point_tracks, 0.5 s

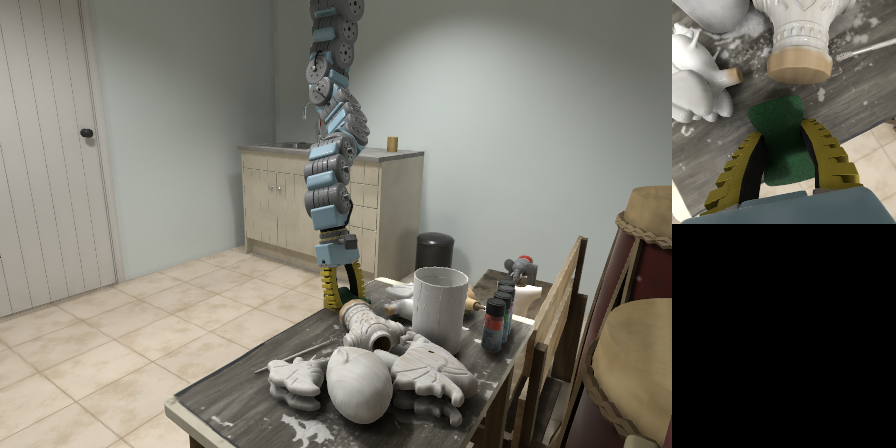R 24 170 872, 19 98 -1, -79 15 -60, 41. Base. Camera 1150, 2 -97 -26
0: (335.6, 247.0, 0.873)
1: (357.0, 297.9, 0.891)
2: (335.1, 305.5, 0.854)
base: (0.000, 0.000, 0.000)

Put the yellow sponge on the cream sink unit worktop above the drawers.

0: (345.5, 244.5, 0.891)
1: (366.0, 294.6, 0.907)
2: (345.8, 301.5, 0.872)
